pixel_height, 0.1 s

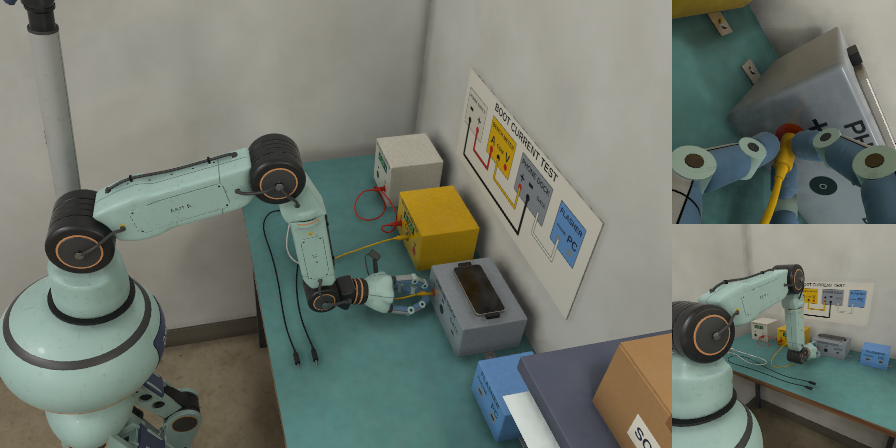R 226 1078 1027, 95 24 21, 31 -49 -82, 10, tips 0 -12 147, 12 7 147, -11 6 148. Base. Camera 1119, 1 65 76, 100 -2 0

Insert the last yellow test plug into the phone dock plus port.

R422292041500500500490t500505497i494496496m508496495 B500500500
